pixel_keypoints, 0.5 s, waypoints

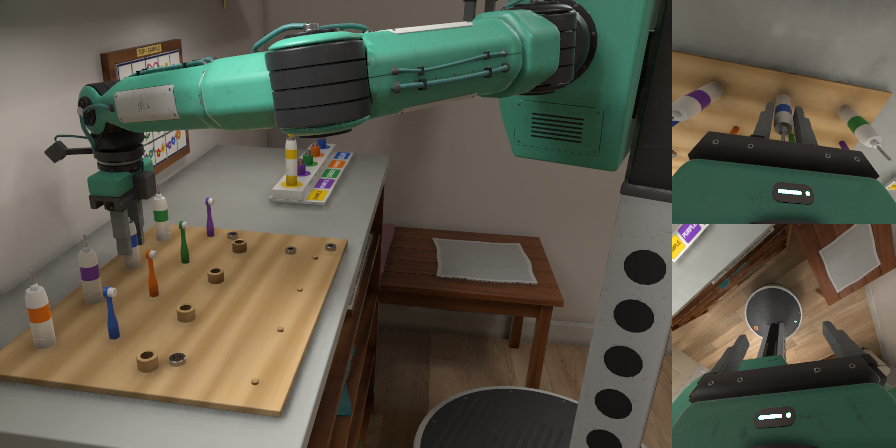R 310 -419 1287, -1 93 38, 53 -31 79, 110. L -317 28 912, -1 93 38, 17 -37 91, 29. Base. Camera 426, 2 -93 -38

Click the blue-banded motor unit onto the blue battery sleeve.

R646132500629215500650210500 L285401495298509482292517509 B500500500
